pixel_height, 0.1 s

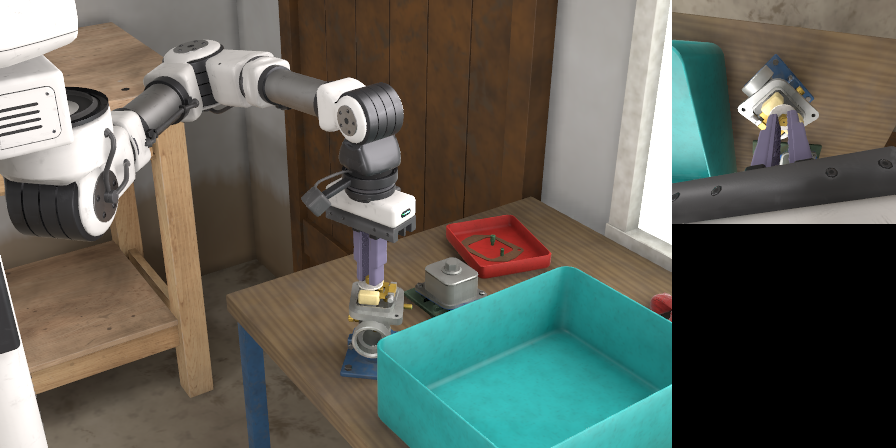R 28 625 1045, -1 100 1, -76 -1 65, 10. Base. Camera 758, -1 47 88, 100 3 0

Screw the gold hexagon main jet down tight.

R369272133500501500515 B500500500
